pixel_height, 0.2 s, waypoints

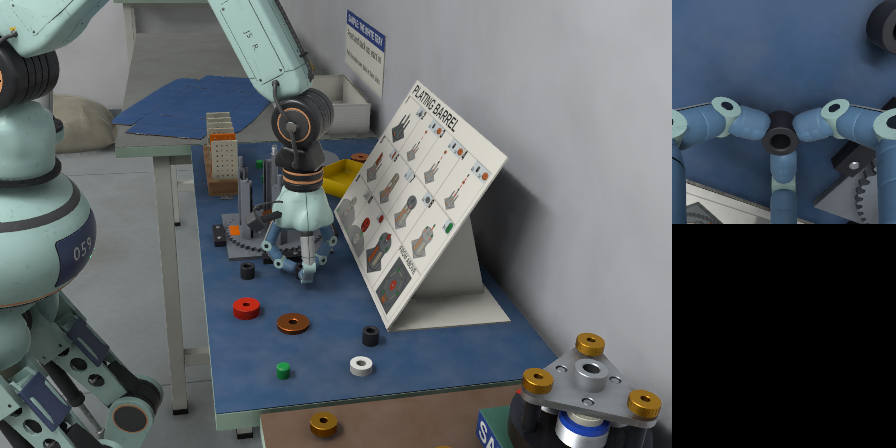R -36 550 984, 0 100 0, -21 0 98, 17, tips 0 -19 132, 13 7 132, -13 7 132. Base. Camera 556, 1 43 90, 100 -3 0

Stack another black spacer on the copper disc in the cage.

R301265020500500500485t500505497i492495495m508495495 B500500500
